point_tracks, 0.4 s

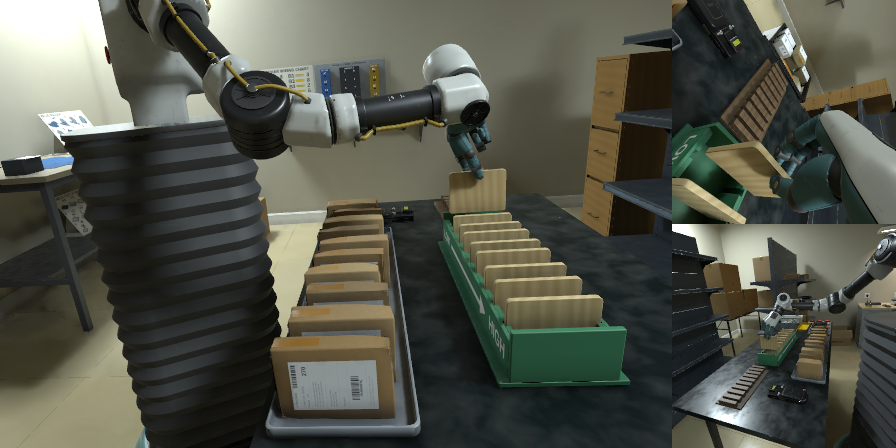R 269 -100 815, 50 83 26, 7 -33 94, 3, tips 15 38 124, 24 56 125, 6 56 125, -10 43 56, -22 42 51. Base. Camera 1093, -9 -95 -31
0: (448.5, 114.9, 0.784)
1: (476.7, 172.1, 0.804)
2: (473.7, 169.4, 0.826)
3: (0.015, 0.038, 0.124)
4: (0.024, 0.056, 0.125)
5: (0.006, 0.056, 0.125)
6: (-0.010, 0.043, 0.056)
7: (-0.022, 0.042, 0.051)
base: (0.000, 0.000, 0.000)

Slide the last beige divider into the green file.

0: (448.9, 124.0, 0.787)
1: (476.8, 180.6, 0.808)
2: (474.3, 178.1, 0.827)
3: (0.017, 0.051, 0.120)
4: (0.023, 0.049, 0.123)
5: (0.006, 0.050, 0.122)
7: (-0.021, 0.041, 0.052)
